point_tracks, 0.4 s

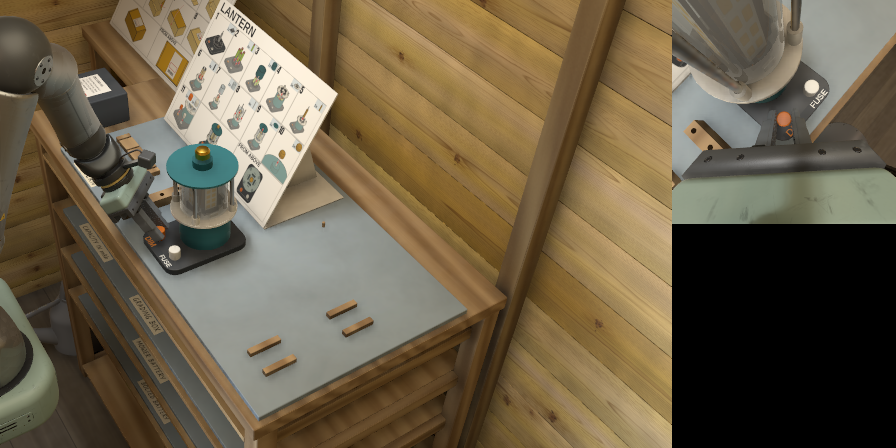R -327 10 1542, 47 71 51, -16 65 -75, 20. Camera 1100, 8 -75 -66
0: (118.3, 180.4, 1.480)
1: (161.3, 221.6, 1.557)
2: (154.3, 235.6, 1.527)

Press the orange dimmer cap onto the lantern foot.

0: (119.1, 185.4, 1.487)
1: (159.9, 229.6, 1.557)
2: (156.5, 236.6, 1.542)
